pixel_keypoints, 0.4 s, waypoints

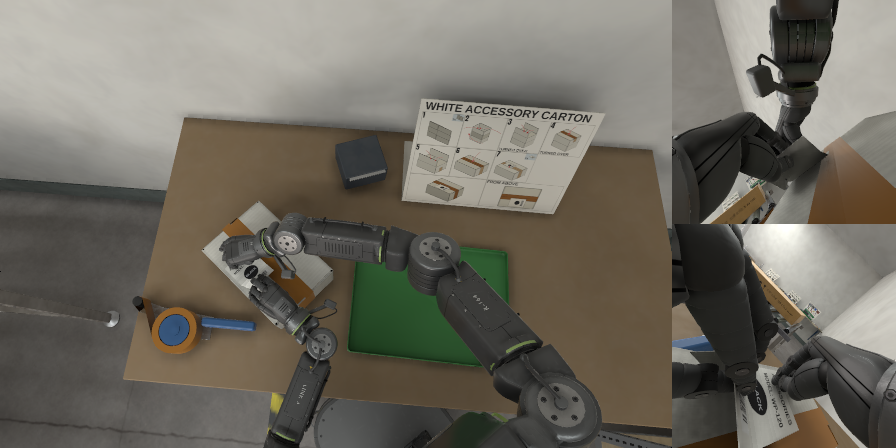R -238 96 971, -33 35 87, -93 2 -37, 0, tips 12 43 101, 18 40 105, 3 41 104, -10 42 102, -23 72 92. L -173 129 936, -63 -35 69, 42 60 68, 0, tips 12 -36 102, 18 -42 105, 3 -44 104, -10 -35 100, -23 -40 92. Base. Camera 1066, 0 -32 -95

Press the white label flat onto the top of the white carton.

R407536497404558497396559497t504520486i499485493m501493496l500499500 L453620500t504473484i497527483m502513491r500499500l500500500 B500500500
